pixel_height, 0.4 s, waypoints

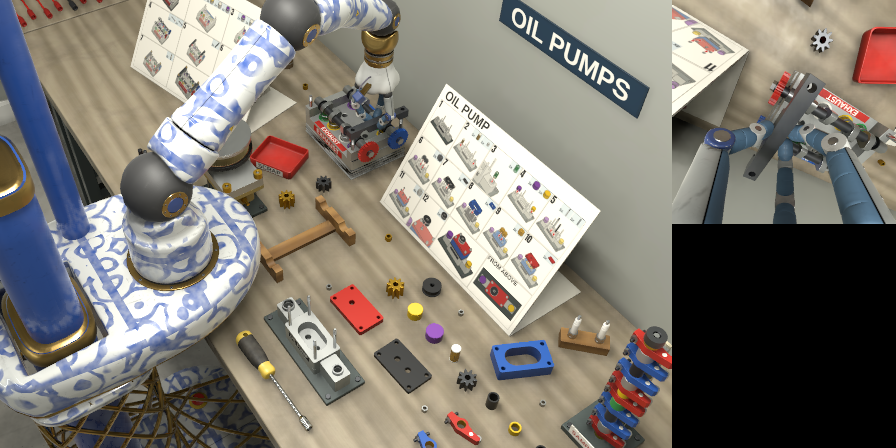R 92 1095 1291, 0 100 -2, -54 2 84, 14, tips 0 -21 146, 9 8 147, -9 7 146. Base. Camera 1236, 0 74 67, 100 -1 0

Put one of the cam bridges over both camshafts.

R374118136500499501486t500513494i498496498m507489495 B500500500
